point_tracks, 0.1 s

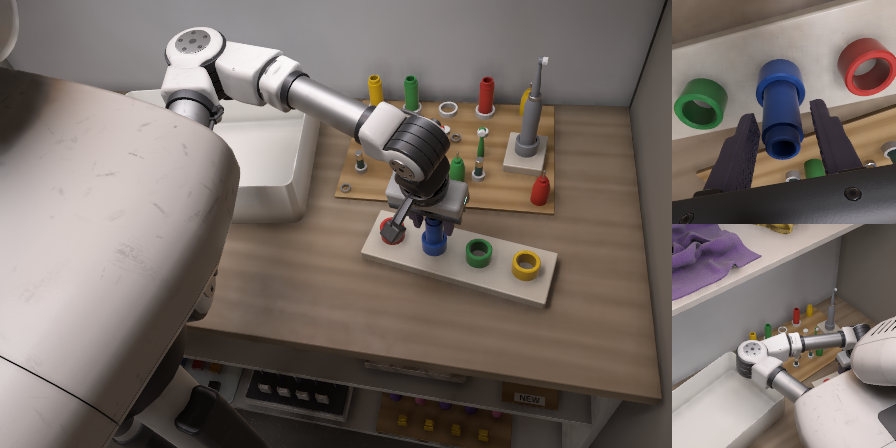R 158 -1 885, 25 42 87, -89 -24 38, 41. Base. Camera 800, -16 -60 -78
0: (424.6, 187.1, 0.780)
1: (451.1, 227.2, 0.873)
2: (414.8, 218.1, 0.896)
base: (0.000, 0.000, 0.000)

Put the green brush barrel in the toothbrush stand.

0: (423.2, 164.4, 0.756)
1: (451.4, 208.3, 0.849)
2: (412.1, 199.2, 0.872)
